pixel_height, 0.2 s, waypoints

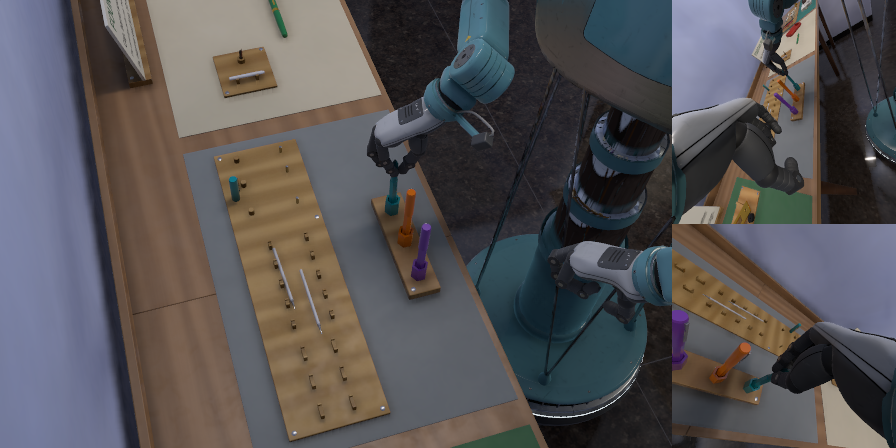R 95 973 787, -1 100 0, -100 -1 0, 2, tips 14 37 124, 21 49 124, 4 57 126. L 321 892 507, 0 100 0, 78 0 -62, 29, tips 16 -17 107, 16 -77 108, 6 -44 75. Base. Camera 1097, 0 82 57, 100 0 0

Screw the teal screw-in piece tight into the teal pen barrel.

R395167124500483499503t500498500i500503500m500502499 L584298206500500500501t500501500i500500500m500500499 B500500500
